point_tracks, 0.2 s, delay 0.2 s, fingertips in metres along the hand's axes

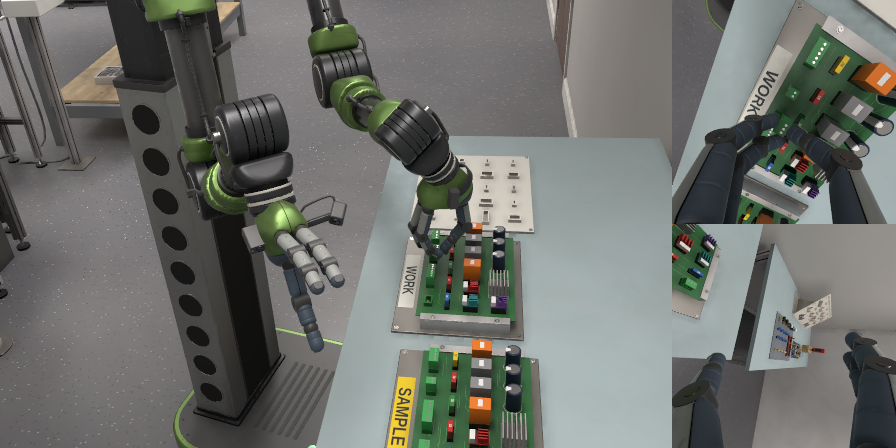R -19 99 825, 40 77 -49, 9 -57 -82, 126, tips 0 -75 146, 12 74 147, -12 74 147. L 173 38 1224, -1 83 56, 97 -14 21, 2, tips 0 11 145, 12 -13 147, -12 -5 145. Base. Camera 787, -8 -84 -54
0: (280.0, 227.7, 0.884)
1: (314.0, 338.5, 0.884)
2: (323.4, 277.3, 0.765)
3 thumb: (0.000, -0.075, 0.146)
4 index: (0.012, 0.074, 0.147)
5 middle: (-0.012, 0.074, 0.147)
10: (444.3, 184.5, 1.157)
11: (444.2, 244.7, 1.227)
12: (431.6, 246.6, 1.222)
13 thumb: (0.000, 0.011, 0.145)
14 index: (0.012, -0.013, 0.147)
15 middle: (-0.012, -0.005, 0.145)
base: (0.000, 0.000, 0.000)

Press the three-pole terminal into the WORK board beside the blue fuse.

0: (280.0, 227.7, 0.884)
1: (314.1, 338.5, 0.885)
2: (323.5, 277.2, 0.765)
10: (436.1, 217.7, 1.100)
11: (435.8, 279.4, 1.169)
12: (424.0, 281.2, 1.165)
13 thumb: (0.000, 0.004, 0.142)
14 index: (0.012, -0.003, 0.143)
15 middle: (-0.012, -0.003, 0.144)
